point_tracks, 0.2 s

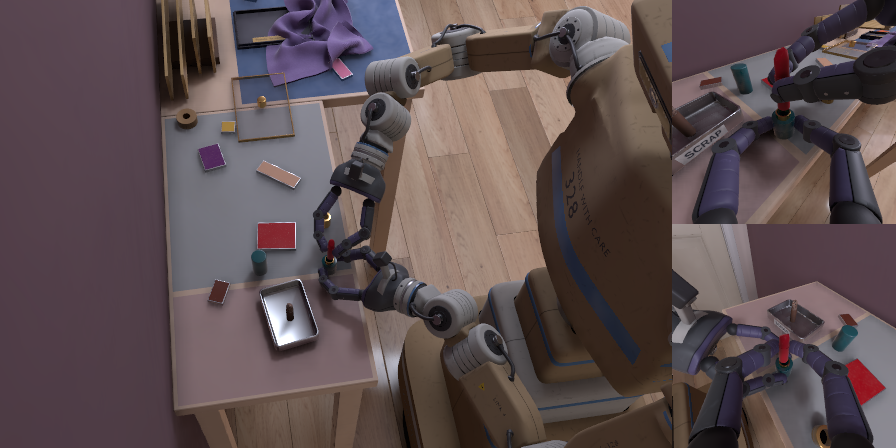R -7 37 1191, -39 92 -5, -91 -37 20, 7, tips 0 -12 146, 0 11 146. L -7 71 1234, -78 -28 55, 57 -69 45, 20, tips 0 18 145, 0 -19 146. Base. Camera 1103, 3 -53 -85
0: (358.7, 179.3, 1.197)
1: (338.3, 248.4, 1.188)
2: (323.9, 242.4, 1.194)
3: (0.000, -0.012, 0.146)
4: (0.000, 0.011, 0.146)
10: (388.1, 287.5, 1.168)
11: (337.5, 255.9, 1.243)
12: (324.2, 272.7, 1.225)
13: (0.000, 0.018, 0.145)
14: (0.000, -0.019, 0.146)
base: (0.000, 0.000, 0.000)

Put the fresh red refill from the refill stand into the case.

0: (358.5, 179.3, 1.198)
1: (336.2, 247.6, 1.190)
2: (325.4, 243.1, 1.194)
3: (0.000, -0.002, 0.142)
4: (0.000, -0.003, 0.140)
10: (388.0, 287.7, 1.168)
11: (335.1, 259.2, 1.241)
12: (326.6, 270.0, 1.229)
13: (0.000, 0.009, 0.141)
14: (0.000, -0.003, 0.140)
